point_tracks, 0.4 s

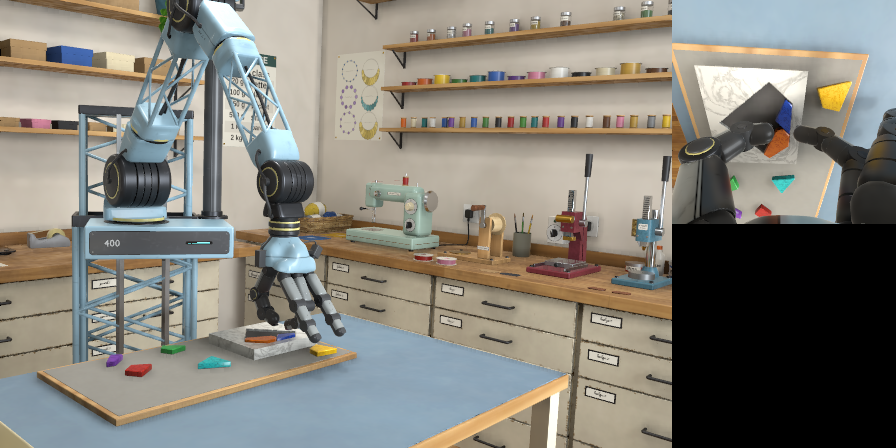R -105 196 1305, -3 99 10, 72 9 -69, 23, tips 0 -25 157, 30 125 157, 0 22 160, -30 123 159. Camera 1254, 4 -99 -11
0: (282.2, 263.1, 1.293)
1: (273.3, 322.4, 1.320)
2: (288.2, 326.8, 1.290)
3: (0.000, -0.025, 0.157)
4: (0.030, 0.125, 0.157)
5: (0.000, 0.022, 0.160)
6: (-0.030, 0.123, 0.159)

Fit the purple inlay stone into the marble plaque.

0: (256.5, 254.7, 1.272)
1: (251.9, 314.5, 1.305)
2: (258.6, 320.1, 1.264)
3: (0.000, -0.025, 0.158)
4: (0.030, 0.124, 0.157)
6: (-0.030, 0.126, 0.155)
